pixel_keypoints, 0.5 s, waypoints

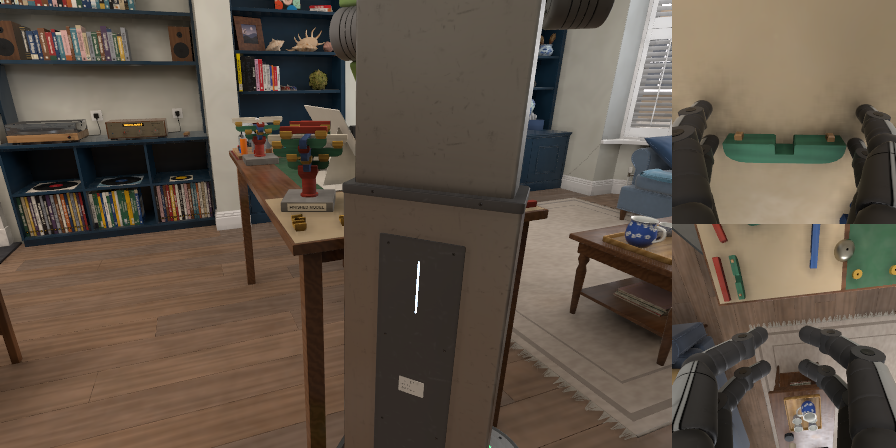R 528 -437 1215, 1 94 33, -26 -31 91, 28, tips 18 -22 147, 18 22 146, -18 22 146, -18 -22 146. L 314 -88 1227, 1 94 33, -45 -29 85, 126, tips 18 74 147, 18 -74 147, -18 -74 146, -18 74 146. Base. Camera 1158, -1 -94 -33

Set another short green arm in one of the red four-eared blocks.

R676221500676285496664286503t500499500i500500501m500501500r500500500 L603398500586448496615464504t500491499i500510499m500511500r500489500 B500500500
